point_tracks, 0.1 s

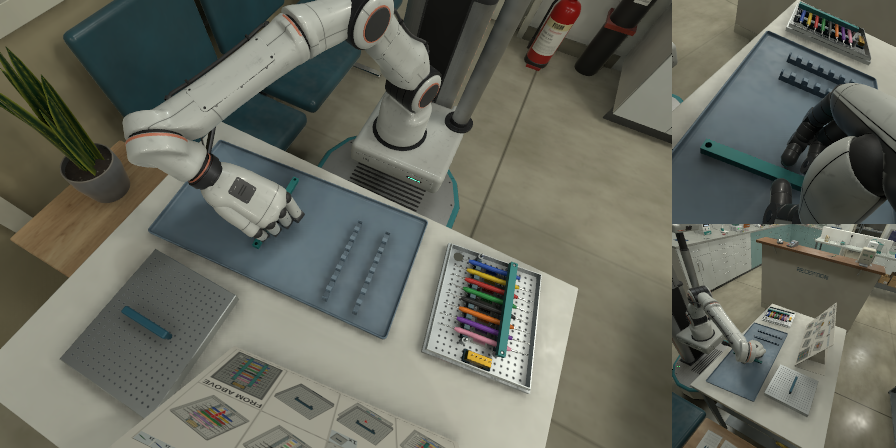R -133 -28 769, 6 25 97, 89 43 -17, 6, tips 24 47 155, 25 86 157, 9 61 105, -14 57 93, -31 56 85. Base. Camera 682, 4 -47 -88
0: (260.3, 192.5, 0.653)
1: (270.0, 208.1, 0.771)
2: (280.0, 213.0, 0.767)
3: (0.024, 0.047, 0.155)
4: (0.025, 0.086, 0.157)
5: (0.009, 0.061, 0.105)
6: (-0.014, 0.057, 0.093)
7: (-0.031, 0.056, 0.085)
base: (0.000, 0.000, 0.000)

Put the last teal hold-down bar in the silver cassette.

0: (260.3, 192.5, 0.653)
1: (271.1, 208.6, 0.770)
2: (278.9, 212.4, 0.767)
3: (0.024, 0.052, 0.155)
4: (0.025, 0.081, 0.157)
5: (0.008, 0.062, 0.105)
7: (-0.030, 0.055, 0.084)
